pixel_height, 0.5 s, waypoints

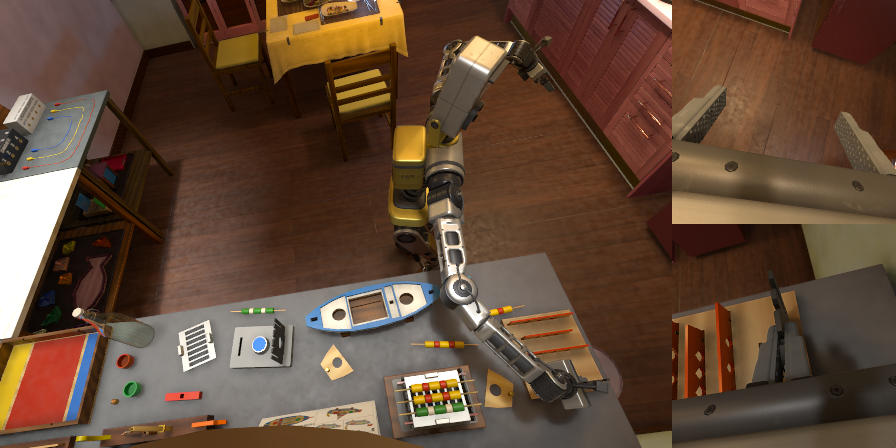R 522 1109 103, 71 70 7, 11 0 -99, 4. L 670 941 1157, 67 73 14, 21 0 -98, 110. Base. Camera 1226, -13 85 52, 99 15 0

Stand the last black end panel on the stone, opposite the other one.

R588381147500500500496 L541078285 B500500500
